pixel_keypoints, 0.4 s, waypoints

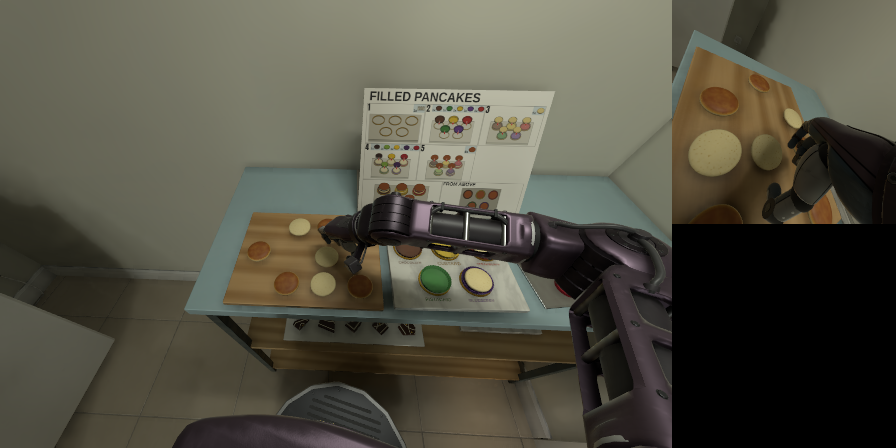R 6 61 544, 0 63 77, -72 -54 44, 32, tips 13 8 91, 13 70 92, 5 37 62, -8 34 55, -18 33 50. Base. Camera 507, 0 -63 -78

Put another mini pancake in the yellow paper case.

R488492533499555526481531530t500500500i501500500m500500500r500500500l500500500 B500500500
